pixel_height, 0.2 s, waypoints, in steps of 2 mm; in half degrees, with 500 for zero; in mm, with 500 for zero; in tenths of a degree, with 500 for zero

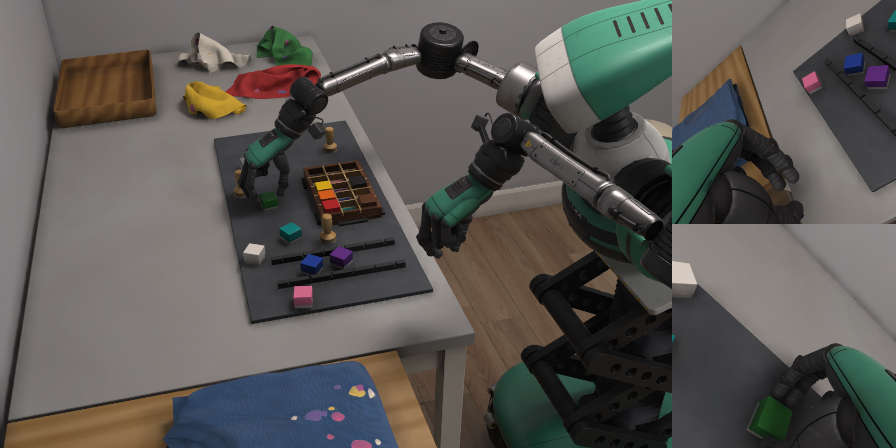R -176 878 1407, -1 100 0, -94 -1 -35, 37, tips 15 21 125, 24 73 125, 6 73 125, -10 40 66, -22 39 59. L 149 779 1065, 2 100 0, 97 -2 23, 15, tips 15 -32 125, 24 -62 126, 6 -62 125, -10 -40 66, -21 -39 59. Base. Camera 1721, -2 56 83, 100 4 0

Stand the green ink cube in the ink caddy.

R267193420500500500491t500505500i500495500m500495500r500500500l500500500 L445245471500500500501t500500500i500500500m500500500r499500500l500500500
